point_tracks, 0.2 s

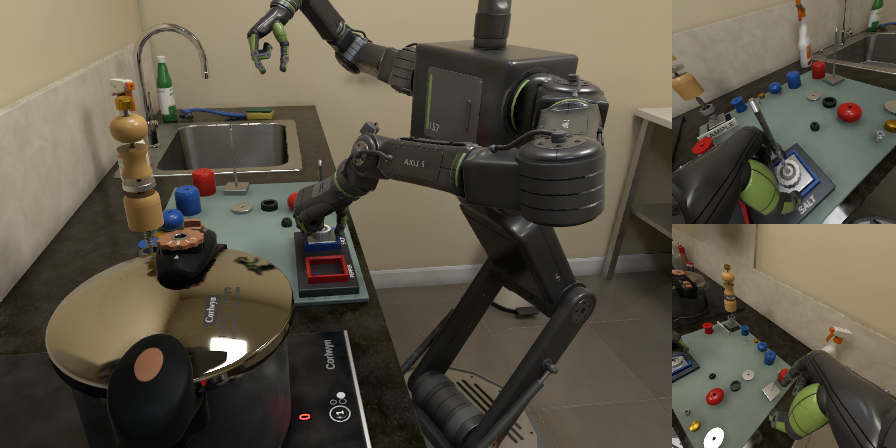R -147 -363 1181, 18 98 13, -89 22 -40, 20, tips 15 22 124, 15 71 126, 7 43 74, -10 40 66, -21 39 60. L -28 9 959, 5 67 74, 99 6 -12, 32, tips 15 -14 125, 15 -79 125, 6 -43 70, -10 -40 61, -22 -39 55. Base. Camera 487, 0 -90 -44
0: (261.1, 12.6, 1.166)
1: (279.4, 65.2, 1.189)
2: (263.1, 66.8, 1.173)
3: (0.015, 0.022, 0.124)
4: (0.015, 0.071, 0.126)
5: (0.007, 0.043, 0.074)
6: (-0.010, 0.040, 0.066)
7: (-0.021, 0.039, 0.060)
10: (314.6, 181.0, 0.870)
11: (333.5, 228.5, 0.956)
12: (306.3, 226.9, 0.962)
13: (0.015, -0.014, 0.125)
14: (0.015, -0.079, 0.125)
15: (0.006, -0.043, 0.070)
16: (-0.010, -0.040, 0.061)
17: (-0.022, -0.039, 0.055)
base: (0.000, 0.000, 0.000)

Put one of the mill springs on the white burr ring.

0: (261.0, 12.7, 1.166)
1: (279.3, 65.3, 1.189)
2: (263.0, 66.9, 1.173)
5: (0.006, 0.043, 0.074)
7: (-0.022, 0.039, 0.060)
10: (314.6, 180.7, 0.870)
11: (333.5, 228.2, 0.956)
12: (306.3, 226.6, 0.962)
13: (0.015, -0.015, 0.125)
14: (0.015, -0.078, 0.125)
15: (0.006, -0.044, 0.073)
16: (-0.010, -0.040, 0.062)
17: (-0.022, -0.039, 0.056)
